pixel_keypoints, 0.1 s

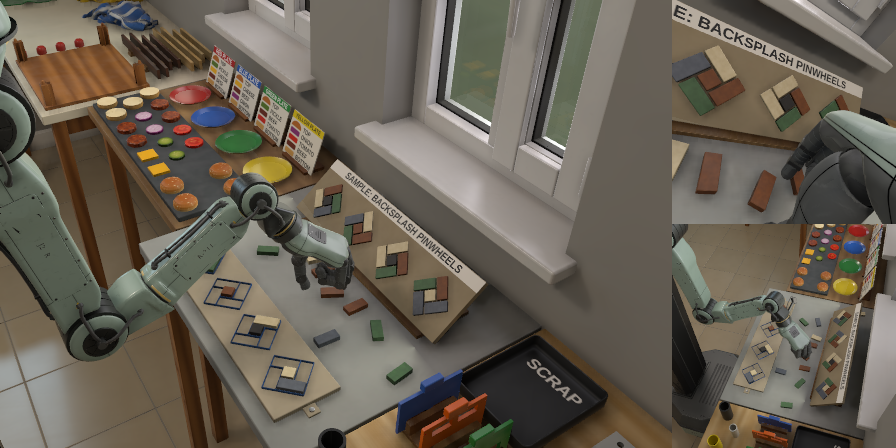R -23 115 1325, -2 76 64, 100 0 3, 34, tips 19 19 149, 20 93 150, 8 52 90, -13 49 80. Base. Camera 930, 1 -80 -60

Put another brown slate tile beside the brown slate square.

R496520512481587512510585513t500500500m500500500r500500500 B500500500
